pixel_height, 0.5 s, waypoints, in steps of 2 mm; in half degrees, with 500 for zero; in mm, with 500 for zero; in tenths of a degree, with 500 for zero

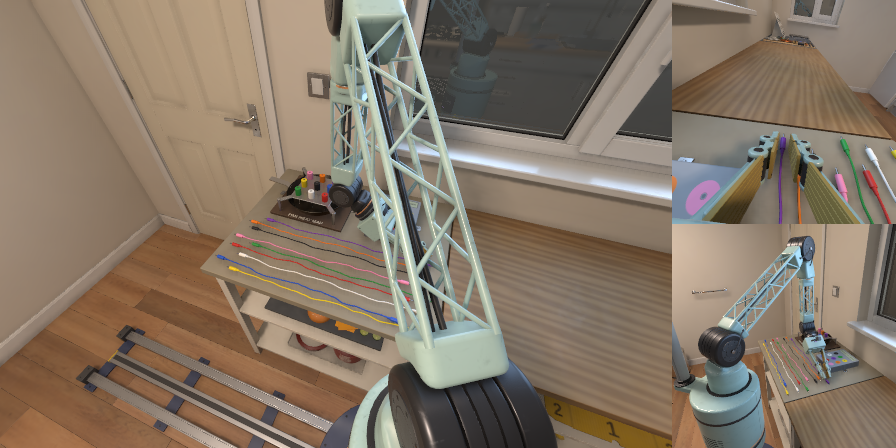R 287 721 577, 76 58 -30, -36 0 -93, 20. Base. Camera 1560, 0 71 71, 100 0 0

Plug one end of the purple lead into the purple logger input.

R423257414500499499500 B500500500
